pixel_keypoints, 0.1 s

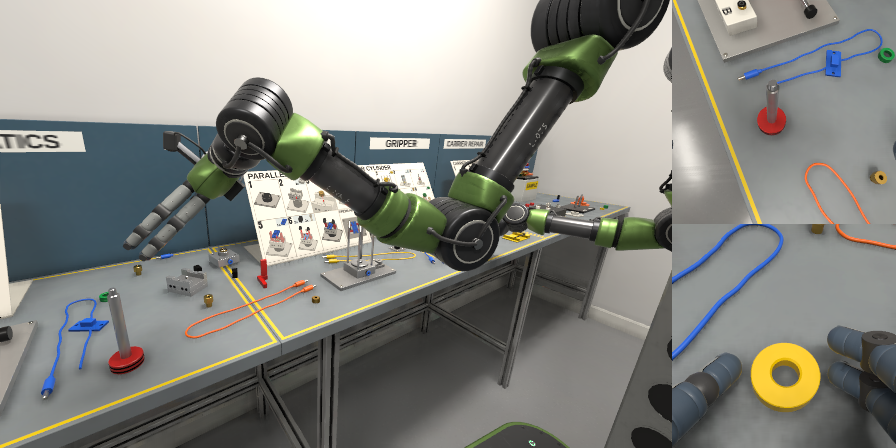R 416 66 1094, -36 29 89, 85 -28 44, 50, tips 0 -34 145, 12 33 147, -12 33 147. L -262 7 465, -71 69 14, -10 -29 95, 126, tips 0 75 145, 12 -74 147, -12 -74 147. Base. Camera 388, 3 -96 -29

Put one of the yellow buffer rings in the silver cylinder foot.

R637513501607530503618522498t500507501i500493500m500493500 L382422501
